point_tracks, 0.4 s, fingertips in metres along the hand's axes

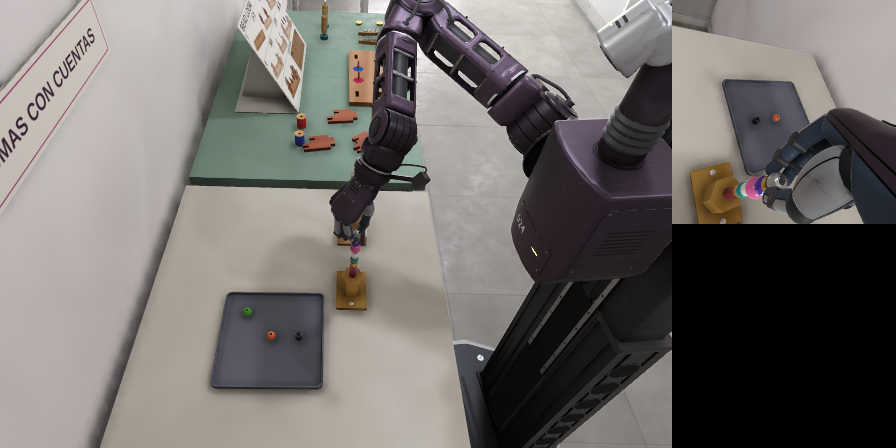R 38 17 854, 9 60 80, -79 53 -31, 7, tips 12 28 104, 20 48 106, 5 48 105, -8 34 51, -18 34 46. Base. Camera 832, 3 -67 -74
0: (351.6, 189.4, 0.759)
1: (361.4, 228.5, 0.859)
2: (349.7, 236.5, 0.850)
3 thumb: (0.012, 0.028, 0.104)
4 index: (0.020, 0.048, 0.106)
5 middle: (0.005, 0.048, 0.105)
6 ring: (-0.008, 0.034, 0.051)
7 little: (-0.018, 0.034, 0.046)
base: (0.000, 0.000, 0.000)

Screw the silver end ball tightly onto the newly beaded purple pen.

0: (349.1, 184.2, 0.767)
1: (360.9, 233.1, 0.852)
2: (350.0, 232.7, 0.856)
3 thumb: (0.015, 0.042, 0.099)
4 index: (0.019, 0.040, 0.102)
5 middle: (0.004, 0.043, 0.103)
6 ring: (-0.008, 0.035, 0.049)
7 little: (-0.018, 0.034, 0.044)
